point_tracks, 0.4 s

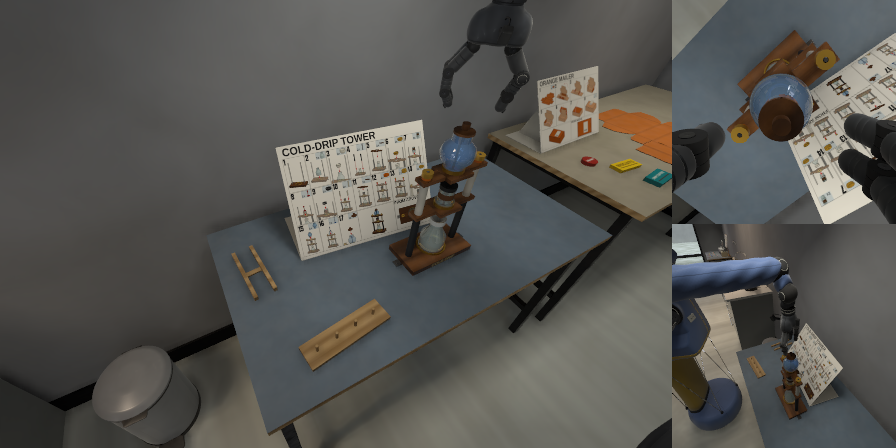R 308 -277 683, -2 71 70, -95 -23 20, 90, tips 0 -57 176, 15 55 178, -15 55 178. Base. Head -10 43. Camera 774, 0 -73 -69
0: (494.8, 36.7, 0.599)
1: (500.1, 101.8, 0.672)
2: (448.5, 94.6, 0.694)
3: (0.000, -0.057, 0.176)
4: (0.015, 0.055, 0.178)
5: (-0.015, 0.055, 0.178)
base: (0.000, 0.000, 0.000)
head: (-0.178, 0.752)

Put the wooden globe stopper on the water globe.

0: (486.3, 30.8, 0.541)
1: (493.4, 102.8, 0.615)
2: (437.2, 95.0, 0.637)
3: (0.000, -0.057, 0.177)
4: (0.015, 0.056, 0.178)
